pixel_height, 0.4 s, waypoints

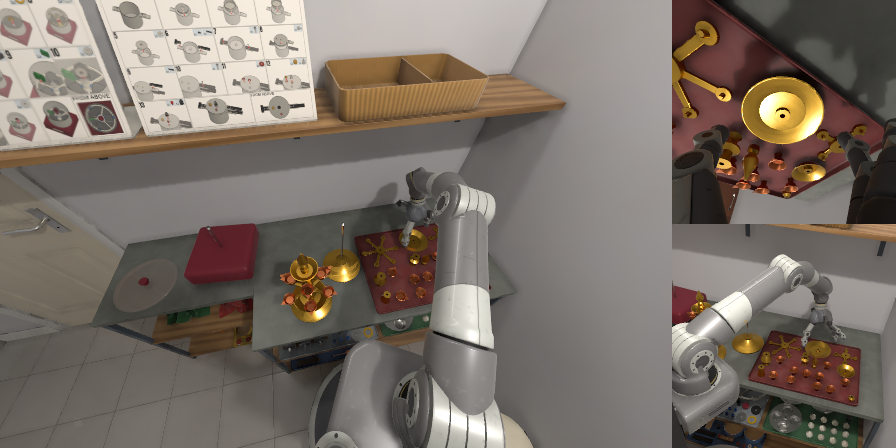R 377 837 636, 19 96 -20, 74 -1 67, 148, tips 0 -87 176, 30 124 157, 0 85 178, -30 125 157. Base. Head 18 50. Camera 909, 0 77 64, 100 0 0

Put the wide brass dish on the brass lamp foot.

R412238026501499500501i500500500m500500500r500499501 B500500500
